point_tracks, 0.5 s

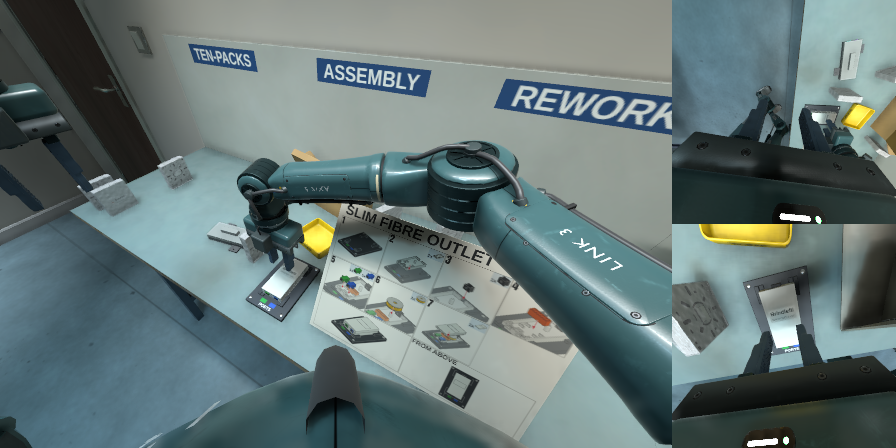R -121 82 550, 0 73 68, 87 34 -36, 34. L -382 -45 339, 1 73 69, 64 -53 56, 45. Base. Head 0 43. Camera 523, 0 -73 -68
0: (270.8, 220.2, 0.467)
1: (271.2, 255.1, 0.559)
2: (290.4, 264.6, 0.540)
10: (-32.8, 95.6, 0.256)
11: (85.4, 179.9, 0.357)
12: (25.5, 201.3, 0.321)
base: (0.000, 0.000, 0.000)
head: (-0.001, 0.750)

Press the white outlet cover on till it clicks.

0: (269.4, 213.7, 0.456)
1: (263.8, 247.4, 0.555)
2: (296.3, 263.3, 0.522)
10: (-32.6, 95.9, 0.257)
11: (85.5, 180.0, 0.357)
12: (25.6, 201.5, 0.321)
